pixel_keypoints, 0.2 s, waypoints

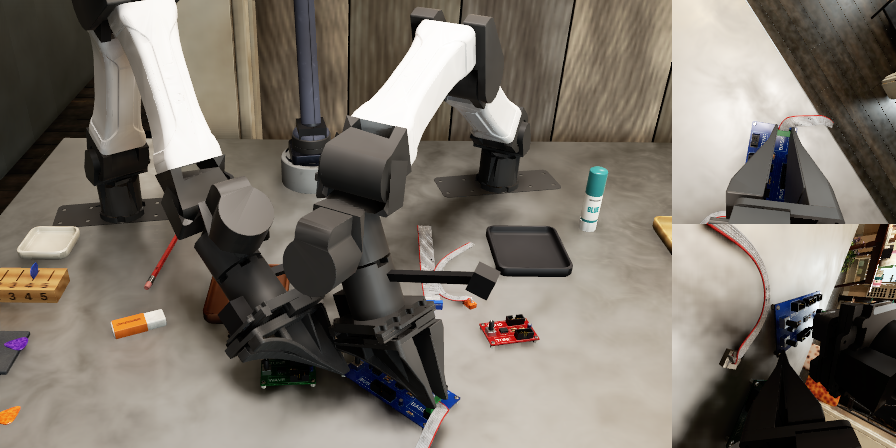R 5 153 781, 57 79 -21, 54 -56 -63, 0. L 99 170 716, 29 94 17, -71 33 -63, 16. Camera 550, 0 -86 -52

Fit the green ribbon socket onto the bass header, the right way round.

R443575500498713500508701500 L564585499588760504604741496
